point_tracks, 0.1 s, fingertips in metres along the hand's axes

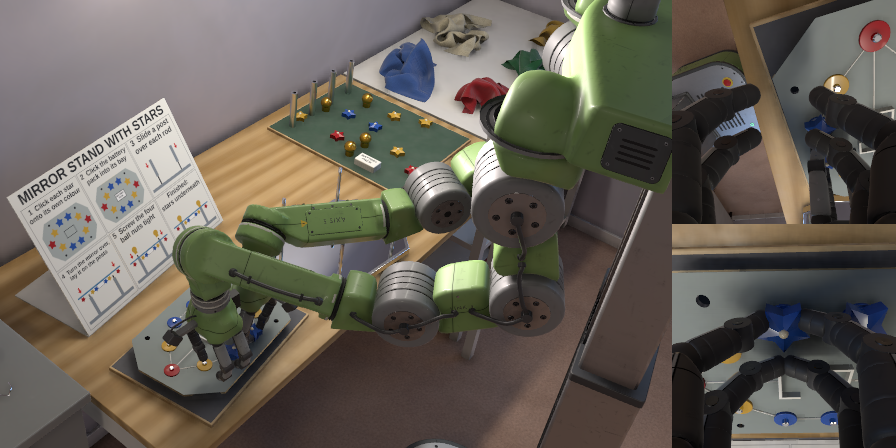R -166 191 1506, -19 72 67, -49 52 -69, 15, tips 18 -15 145, 18 16 145, -18 5 142, -18 -5 142. L -195 226 1366, 0 72 69, -67 -51 53, 34, tips 18 25 147, 18 -25 147, -18 -25 146, -18 25 147. Base. Camera 1172, 8 -77 -64
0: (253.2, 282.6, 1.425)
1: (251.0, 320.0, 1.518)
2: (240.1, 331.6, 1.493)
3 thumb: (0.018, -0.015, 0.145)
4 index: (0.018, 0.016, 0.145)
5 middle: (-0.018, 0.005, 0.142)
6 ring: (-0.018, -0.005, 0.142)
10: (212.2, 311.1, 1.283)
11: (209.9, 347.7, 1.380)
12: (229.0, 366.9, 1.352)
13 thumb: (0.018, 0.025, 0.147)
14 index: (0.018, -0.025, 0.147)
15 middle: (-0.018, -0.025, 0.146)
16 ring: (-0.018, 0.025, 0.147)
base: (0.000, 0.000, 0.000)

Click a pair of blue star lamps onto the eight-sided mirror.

0: (253.6, 282.2, 1.424)
1: (249.4, 321.6, 1.513)
2: (242.6, 328.8, 1.498)
3 thumb: (0.018, -0.012, 0.144)
4 index: (0.018, 0.010, 0.144)
5 middle: (-0.018, 0.001, 0.140)
6 ring: (-0.018, -0.001, 0.140)
10: (211.5, 311.3, 1.283)
11: (209.3, 347.9, 1.380)
12: (228.4, 367.1, 1.352)
15 middle: (-0.018, -0.024, 0.147)
